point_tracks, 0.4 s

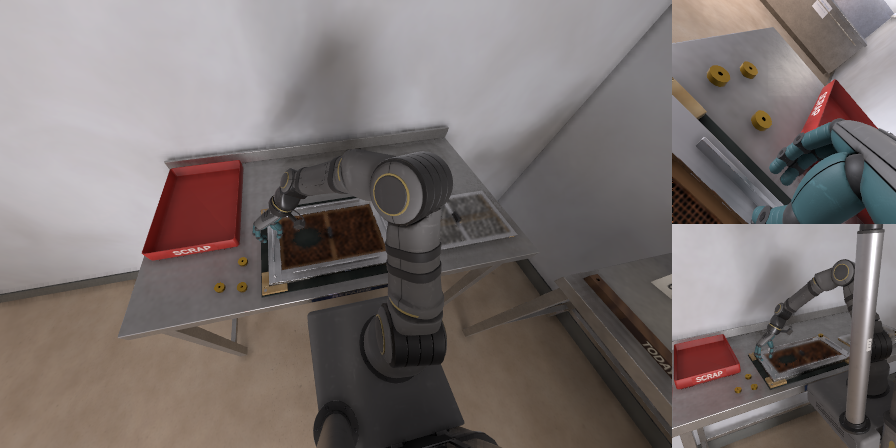R -197 39 681, 0 58 81, -98 16 -11, 29, tips 13 18 104, 20 60 105, 5 60 105. Base. Head -12 54. Camera 630, 0 -58 -81
0: (259.4, 211.2, 0.584)
1: (278.4, 234.6, 0.684)
2: (262.1, 237.3, 0.678)
3: (0.013, 0.018, 0.104)
4: (0.020, 0.060, 0.105)
5: (0.005, 0.060, 0.105)
base: (0.000, 0.000, 0.000)
head: (-0.202, 0.950)

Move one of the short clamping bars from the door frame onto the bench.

0: (261.0, 215.0, 0.596)
1: (277.1, 237.8, 0.696)
2: (265.9, 239.7, 0.692)
3: (0.013, 0.025, 0.104)
4: (0.020, 0.051, 0.105)
5: (0.006, 0.052, 0.105)
head: (-0.203, 0.949)
